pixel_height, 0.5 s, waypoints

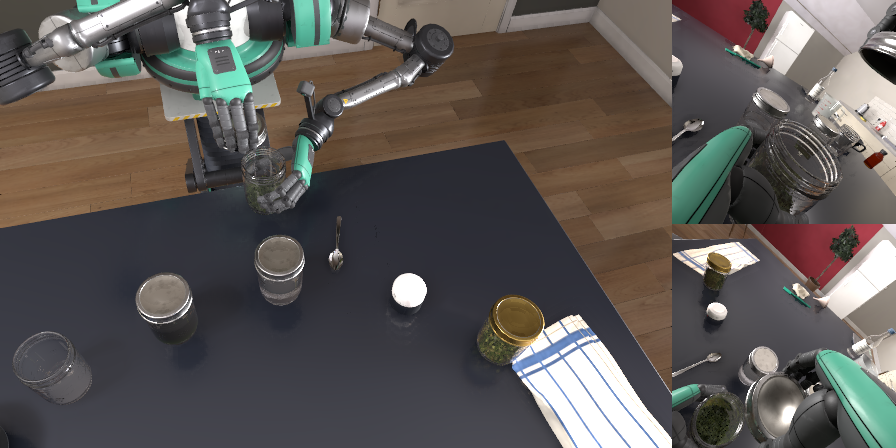R -122 604 642, 1 100 -1, 37 -1 -93, 81, tips 14 0 125, 21 95 125, 4 97 125, -12 92 121, -27 91 109. L -106 783 663, -87 31 -39, -41 0 91, 66, tips 15 -4 124, 21 -84 125, 4 -86 125, -13 -88 122, -27 -87 109. Camera 887, 5 80 59, 100 -6 0

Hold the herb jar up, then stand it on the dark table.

R243127271500500500485t502545495i499474500m501485499r501494500l500501500 L257185104500500500485t499457493i500525497m500514497r500506500l501505501
